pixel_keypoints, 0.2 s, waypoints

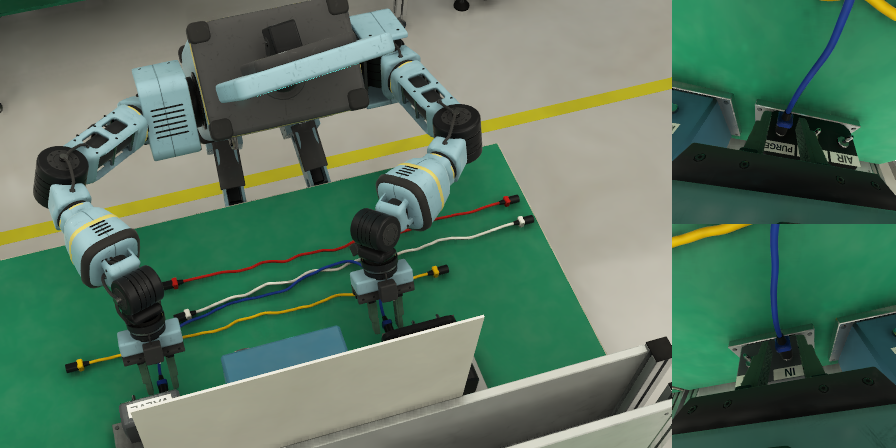R -322 296 1798, 12 87 48, 96 -23 18, 36. L 100 193 1875, 13 87 47, 96 -24 17, 36. Base. Camera 1712, 1 -57 -82

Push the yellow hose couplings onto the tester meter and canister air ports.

R307641495306726495335715495 L541551494563625493536636494 B500500500
